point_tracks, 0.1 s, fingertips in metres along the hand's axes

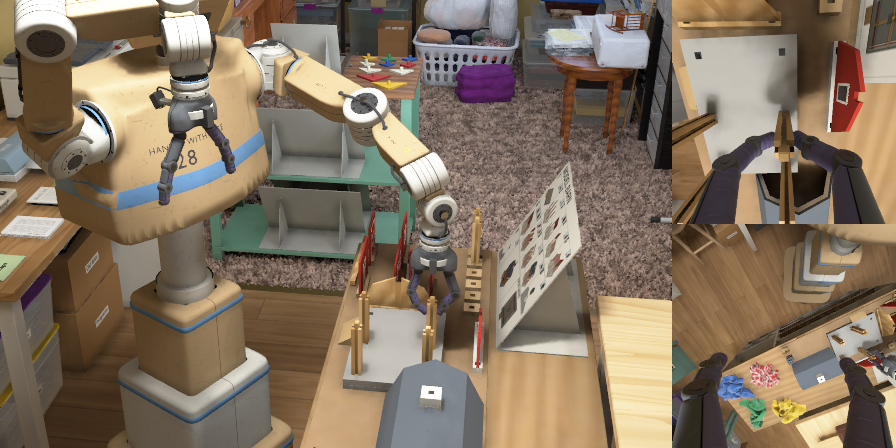R -223 -70 1543, 1 89 46, 62 -37 69, 126, tips 0 -74 146, 0 74 147. L 196 173 1944, 1 88 47, 99 6 -14, 12, tips 0 15 145, 0 -14 145. Base. Camera 1181, -1 -89 -46
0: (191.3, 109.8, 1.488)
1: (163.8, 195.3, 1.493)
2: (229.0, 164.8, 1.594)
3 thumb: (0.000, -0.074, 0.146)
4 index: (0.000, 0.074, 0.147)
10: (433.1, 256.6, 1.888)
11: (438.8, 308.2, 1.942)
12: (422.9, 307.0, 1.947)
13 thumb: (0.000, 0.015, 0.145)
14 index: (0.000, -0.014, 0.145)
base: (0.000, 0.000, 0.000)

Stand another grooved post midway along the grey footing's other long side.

0: (191.4, 110.0, 1.487)
1: (163.9, 195.5, 1.493)
2: (229.2, 165.0, 1.593)
10: (433.0, 257.3, 1.889)
11: (435.7, 308.6, 1.944)
12: (425.9, 307.9, 1.947)
13 thumb: (0.000, 0.004, 0.140)
14 index: (0.000, 0.002, 0.138)
